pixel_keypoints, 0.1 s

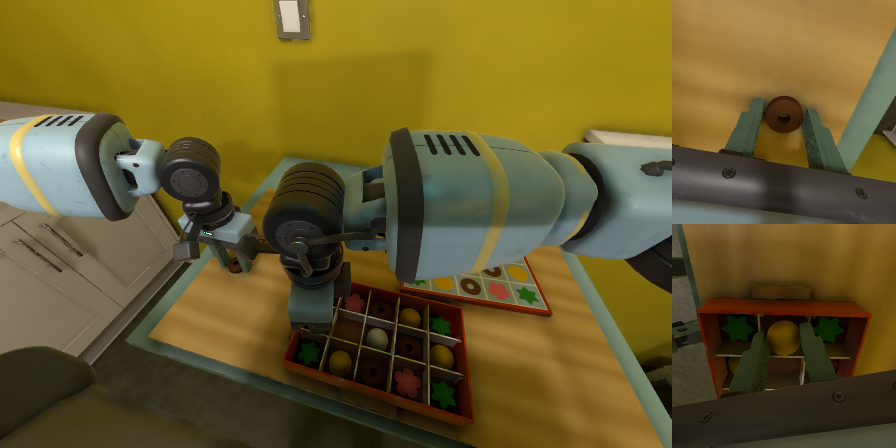R -28 138 368, -1 72 69, 1 -69 72, 31. L -199 77 473, 0 73 68, -96 -18 19, 39. Base. Head 15 44. Camera 409, 0 -72 -69

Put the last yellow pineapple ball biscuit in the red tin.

R477563501480655505482611496 L379489502387551502413561502 B500500500
